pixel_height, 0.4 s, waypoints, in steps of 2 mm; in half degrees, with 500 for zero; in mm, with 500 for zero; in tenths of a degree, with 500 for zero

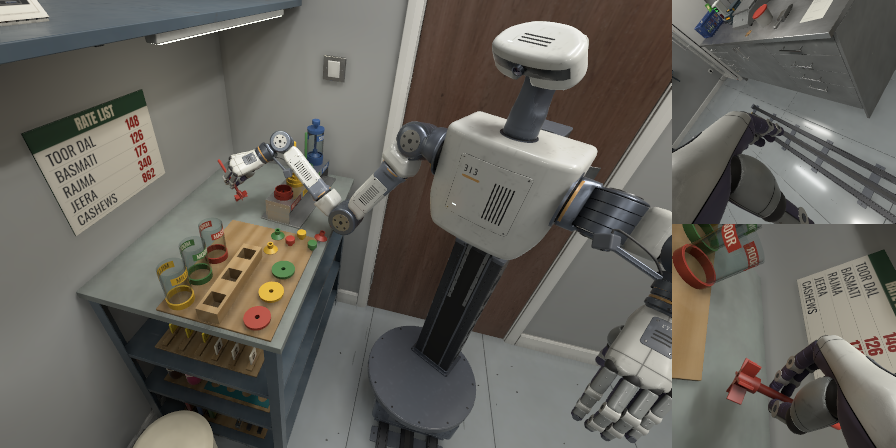R -307 602 976, -52 82 23, -67 -23 -70, 5, tips 15 33 124, 23 53 125, 6 55 125, -10 43 56, -22 42 51. L 404 447 235, 0 100 0, 70 0 72, 96, tips 15 12 123, 21 -106 124, 4 -106 125, -13 -107 122, -28 -104 102. Base. Camera 1589, 4 61 79, 100 -7 0

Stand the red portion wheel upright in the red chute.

R255173513531481544495t501511497i499495498m500496498r500500500l501499501 L594385571 B500500500
